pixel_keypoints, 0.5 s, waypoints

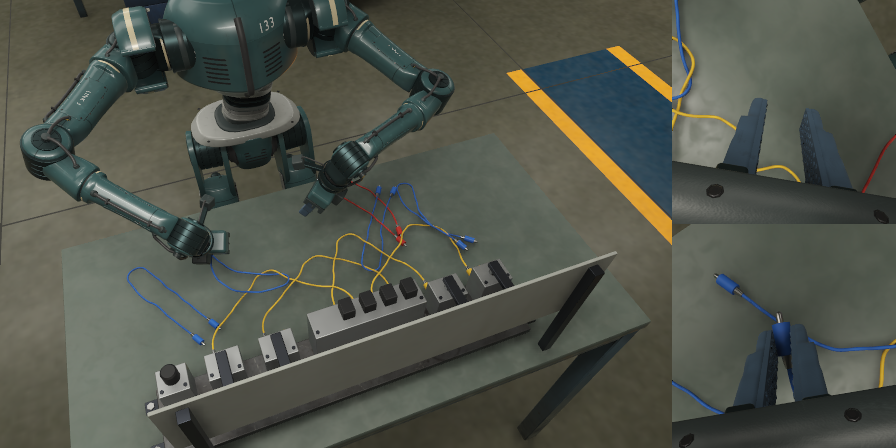R -287 54 1196, -2 14 99, 100 -2 2, 12. L -65 -43 1209, -45 41 79, 37 -72 58, 28. Base. Camera 1056, 0 -62 -78

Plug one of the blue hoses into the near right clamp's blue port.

R363533484391544482397552475 L471420520463440525449456531 B500500500
